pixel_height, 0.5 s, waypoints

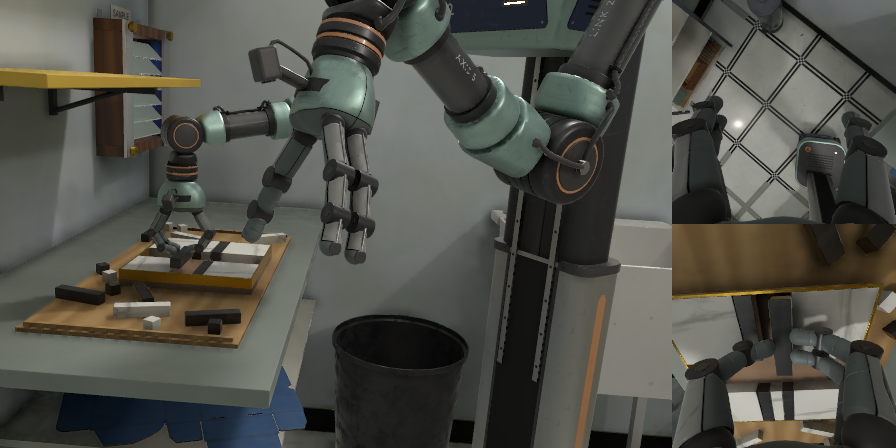R -283 344 1164, 0 100 0, -100 0 5, 14, tips 0 -17 130, 12 14 130, -12 14 131. L -27 121 491, -22 92 -32, -55 16 82, 126, tips 0 75 145, 12 -74 147, -12 -74 147. Base. Camera 410, 1 22 97, 100 -6 0

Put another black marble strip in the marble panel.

R180262048500501501486t500511493i500491496m500491496 L294231289500500500500 B500500500
